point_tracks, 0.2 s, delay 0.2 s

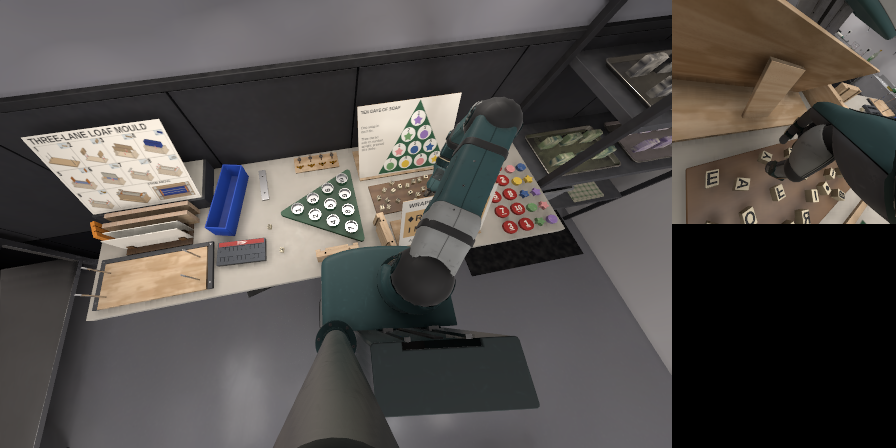R 400 -125 943, 13 38 91, -60 77 -24, 20, tips 15 22 125, 15 72 126, 7 43 74. Base. Head -3 68. Camera 893, 0 -37 -93
0: (438.4, 177.1, 0.833)
1: (432.3, 189.9, 0.947)
2: (427.6, 196.9, 0.938)
3: (0.015, 0.022, 0.125)
4: (0.015, 0.072, 0.126)
5: (0.007, 0.043, 0.074)
base: (0.000, 0.000, 0.000)
head: (-0.046, 1.187)

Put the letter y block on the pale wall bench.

0: (437.9, 178.4, 0.840)
1: (432.0, 190.8, 0.955)
2: (427.3, 197.8, 0.945)
3: (0.015, 0.022, 0.124)
